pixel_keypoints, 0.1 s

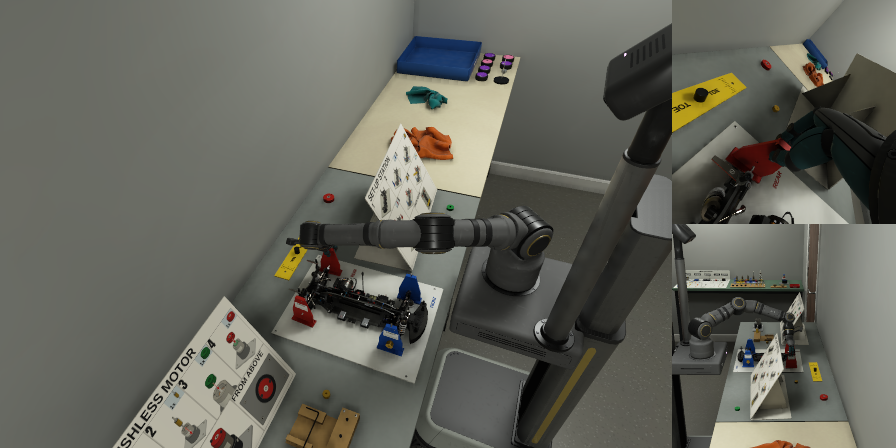R -19 85 1334, 6 69 72, 40 -68 62, 0, tips 14 32 104, 19 43 105, 3 44 105. Base. Camera 1066, -6 -73 -68

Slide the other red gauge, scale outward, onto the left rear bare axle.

R490501501t502516494i498488494m500496498 B500500500
